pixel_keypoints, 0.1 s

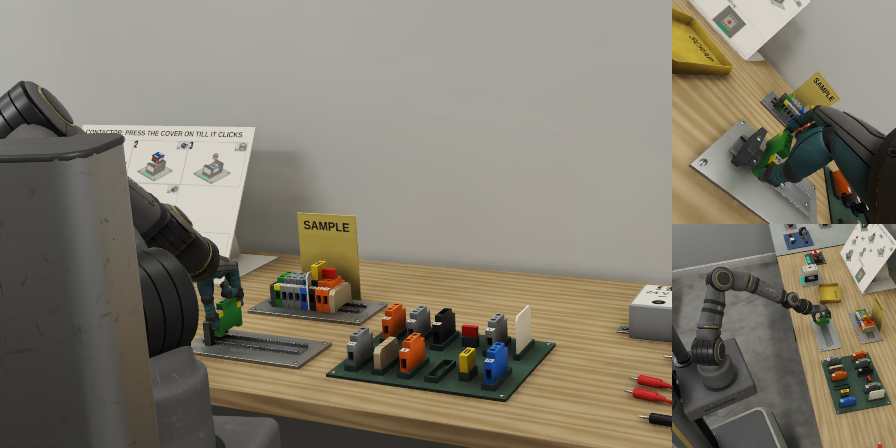R -163 130 1596, 16 89 43, 46 -45 77, 37, tips 13 6 105, 13 72 106, 5 38 53. Base. Camera 555, -7 -97 -24

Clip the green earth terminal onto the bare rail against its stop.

R371529504379644508394623500t501521498i502482499m500500500 B500500500
